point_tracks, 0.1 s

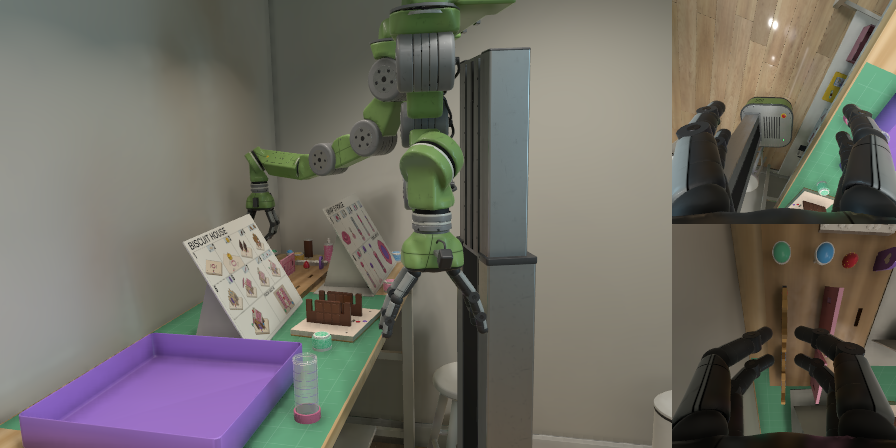R -248 40 1934, 4 99 16, 97 0 -23, 24, tips 19 -20 146, 18 20 146, -18 20 146, -18 -20 147. L 152 157 903, 3 99 16, -100 4 -4, 126, tips 18 74 147, 18 -74 147, -18 -74 147, -18 74 147. Base. Camera 496, -3 -99 -16
0: (259.3, 199.4, 1.915)
1: (255.3, 234.7, 1.939)
2: (267.5, 234.8, 1.929)
3: (0.019, -0.020, 0.146)
4: (0.018, 0.020, 0.146)
5: (-0.018, 0.020, 0.146)
6: (-0.018, -0.020, 0.147)
10: (430.9, 248.0, 0.884)
11: (385.1, 324.8, 0.900)
12: (477.1, 320.4, 0.906)
13: (0.018, 0.074, 0.147)
14: (0.018, -0.074, 0.147)
15: (-0.018, -0.074, 0.147)
16: (-0.018, 0.074, 0.147)
base: (0.000, 0.000, 0.000)

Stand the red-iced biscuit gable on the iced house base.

0: (260.0, 201.7, 1.920)
1: (255.7, 236.8, 1.945)
2: (267.8, 237.1, 1.933)
6: (-0.018, -0.020, 0.146)
10: (430.8, 248.1, 0.883)
11: (385.2, 325.0, 0.900)
12: (477.2, 320.5, 0.906)
